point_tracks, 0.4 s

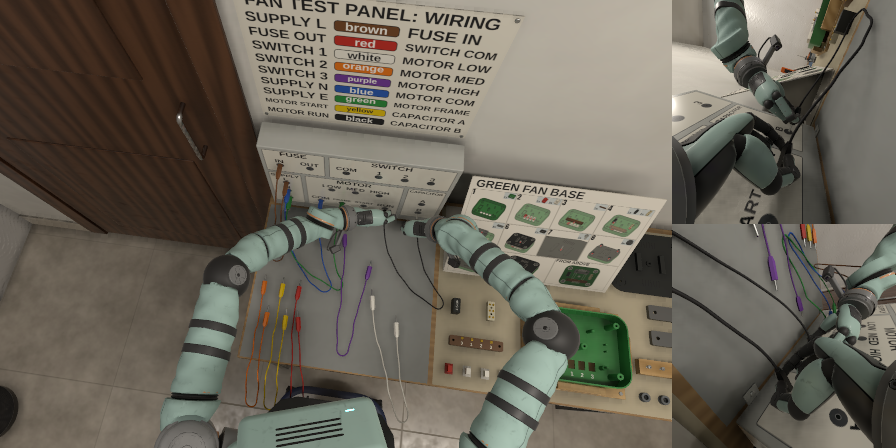R 214 6 1171, 22 -14 97, -97 -6 22, 1, tips 12 29 90, 16 47 92, 5 38 52. L 133 -21 1175, 50 -13 86, -86 7 51, 1, tips 16 -29 90, 16 -47 92, 6 -38 52. Base. Camera 1146, 0 -36 -93
0: (413.6, 232.3, 1.055)
1: (419.9, 225.5, 1.168)
2: (411.8, 225.0, 1.173)
3: (0.012, 0.029, 0.090)
4: (0.016, 0.047, 0.092)
5: (0.005, 0.038, 0.052)
10: (365.3, 220.7, 1.072)
11: (381.6, 215.3, 1.180)
12: (388.7, 214.7, 1.170)
13: (0.016, -0.029, 0.090)
14: (0.016, -0.047, 0.092)
15: (0.006, -0.038, 0.052)
base: (0.000, 0.000, 0.000)

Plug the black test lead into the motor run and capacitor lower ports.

0: (413.7, 229.9, 1.057)
1: (419.8, 223.3, 1.171)
2: (412.1, 222.8, 1.175)
3: (0.014, 0.038, 0.086)
4: (0.018, 0.037, 0.086)
10: (365.1, 219.5, 1.073)
11: (381.4, 214.1, 1.181)
12: (388.3, 213.5, 1.171)
13: (0.015, -0.048, 0.079)
14: (0.020, -0.028, 0.078)
